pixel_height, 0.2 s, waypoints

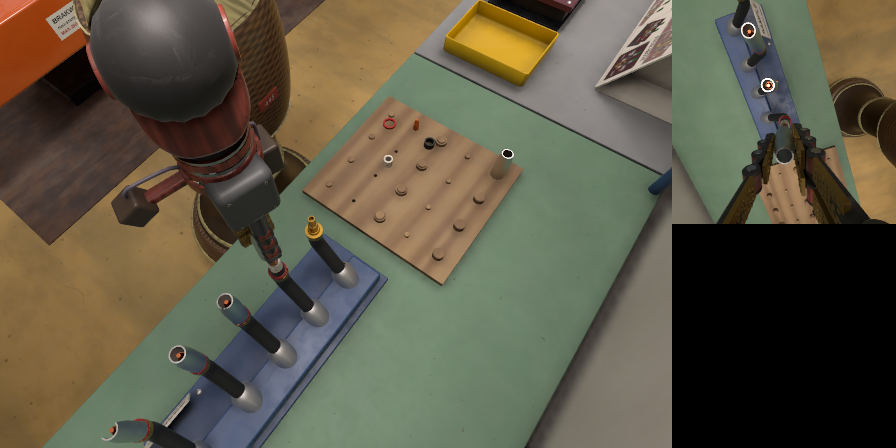R -111 460 206, 0 100 0, -58 0 81, 24. Camera 711, -4 90 44, 100 5 0

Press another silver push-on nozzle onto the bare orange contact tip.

R263242241500500500488
